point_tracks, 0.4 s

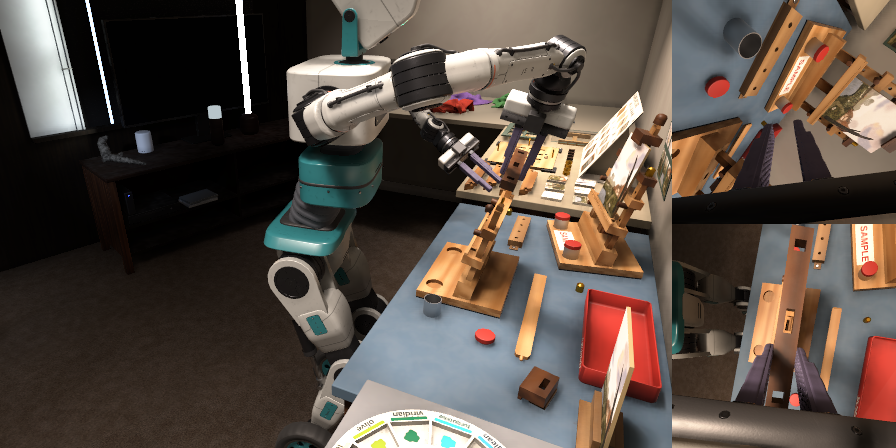R 385 -116 1058, -8 71 70, 89 37 -27, 29. L 467 -121 1454, 63 68 -37, 75 -66 6, 28. Base. Camera 669, -1 -90 -43
0: (533.1, 121.9, 0.974)
1: (501.7, 165.6, 1.064)
2: (524.1, 173.3, 1.051)
10: (462.6, 156.9, 1.499)
11: (497.7, 177.1, 1.455)
12: (486.0, 187.6, 1.453)
base: (0.000, 0.000, 0.000)

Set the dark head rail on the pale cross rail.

0: (530.3, 131.7, 0.989)
1: (506.8, 176.2, 1.075)
2: (515.7, 179.4, 1.069)
10: (462.6, 156.9, 1.499)
11: (497.6, 177.2, 1.455)
12: (485.9, 187.6, 1.453)
